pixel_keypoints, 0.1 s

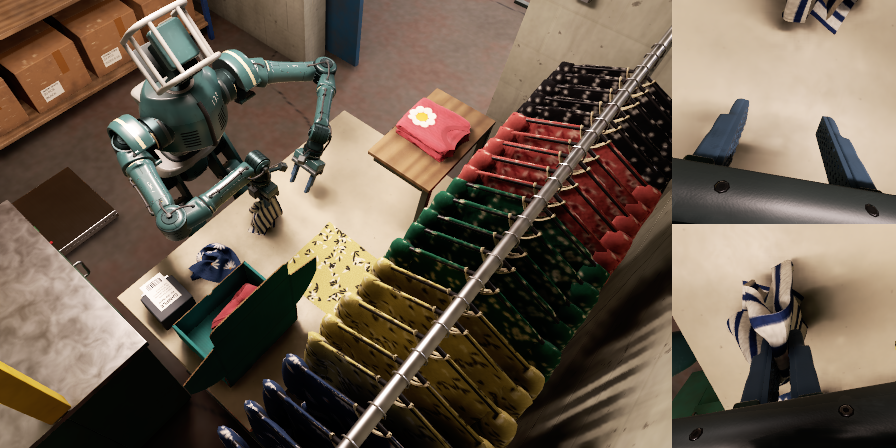R -240 -72 1668, -1 54 84, 75 56 -35, 10. L -130 -144 1784, -35 78 52, -75 -57 33, 60. Base. Camera 1501, 3 -54 -84

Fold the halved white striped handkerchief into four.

R424434500426464499431469501 B500500500
